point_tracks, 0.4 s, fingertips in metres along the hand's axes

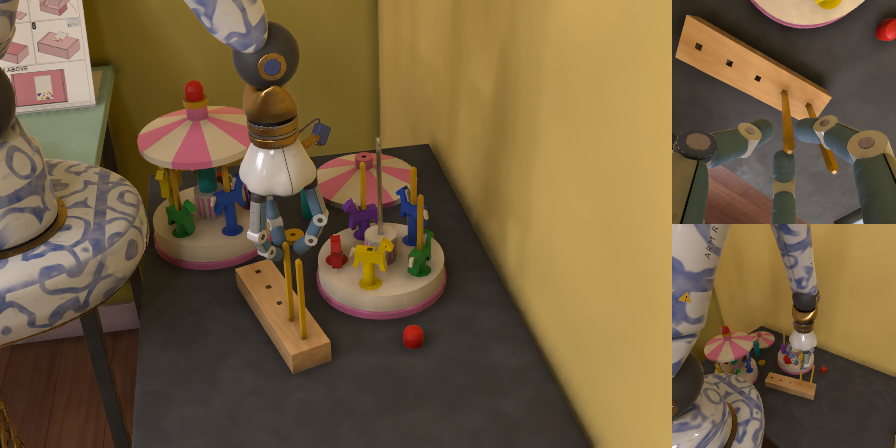R -65 24 1068, 5 84 55, 42 48 -77, 21, tips 0 -18 147, 16 9 147, -16 9 147. Base. Camera 759, -4 -84 -55
0: (275.4, 158.7, 1.003)
1: (277.7, 234.0, 1.084)
2: (289.7, 249.9, 1.053)
3 thumb: (0.000, -0.018, 0.147)
4 index: (0.016, 0.009, 0.147)
5 middle: (-0.016, 0.009, 0.147)
base: (0.000, 0.000, 0.000)

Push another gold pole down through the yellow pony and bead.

0: (276.4, 166.0, 1.009)
1: (280.8, 243.5, 1.084)
2: (288.1, 253.2, 1.065)
3 thumb: (0.000, -0.009, 0.147)
4 index: (0.008, 0.005, 0.147)
5 middle: (-0.008, 0.005, 0.147)
